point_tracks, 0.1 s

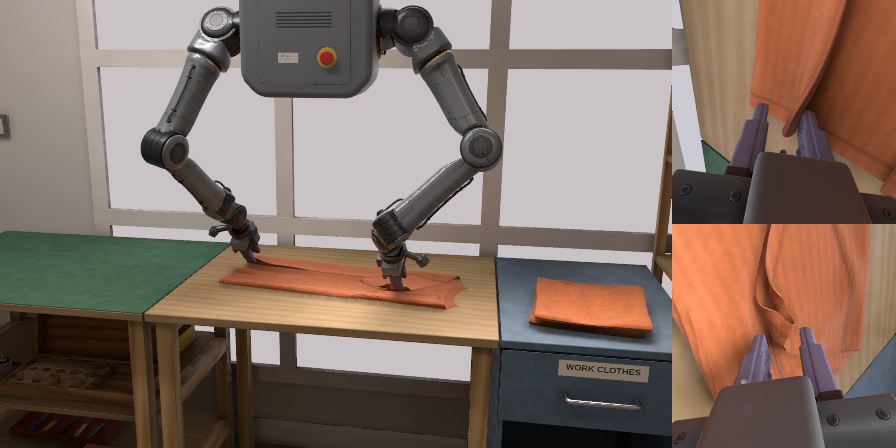R 176 156 1981, 21 61 77, 26 -79 56, 30. L -262 98 2263, 21 61 77, -25 79 -56, 30. Base. Camera 1478, 0 -97 -24
0: (392.1, 254.4, 1.889)
1: (396.7, 286.8, 1.967)
2: (400.4, 271.8, 1.995)
10: (240.4, 231.0, 2.171)
11: (249.6, 260.3, 2.249)
12: (254.7, 247.4, 2.277)
base: (0.000, 0.000, 0.000)

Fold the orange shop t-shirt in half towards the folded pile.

0: (392.3, 248.6, 1.890)
1: (396.0, 284.4, 1.959)
2: (400.2, 269.5, 1.992)
10: (240.6, 227.1, 2.171)
11: (248.3, 258.8, 2.240)
12: (253.9, 246.8, 2.272)
